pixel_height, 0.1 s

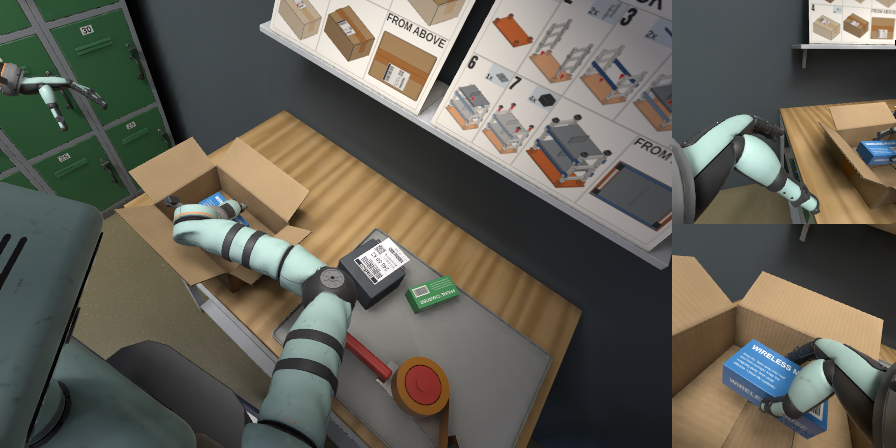R -197 721 503, -31 90 30, 70 0 71, 51, tips 13 11 104, 17 75 107, 3 74 105. L -507 566 649, 61 71 -36, -51 0 -86, 81, tips 13 10 103, 18 -89 104, 3 -90 105. Base. Camera 793, 9 82 57, 99 -11 0

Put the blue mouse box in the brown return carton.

R224222047500500500486t502534489i500485500m500482497 L083114227t500500500i500500500m500500500
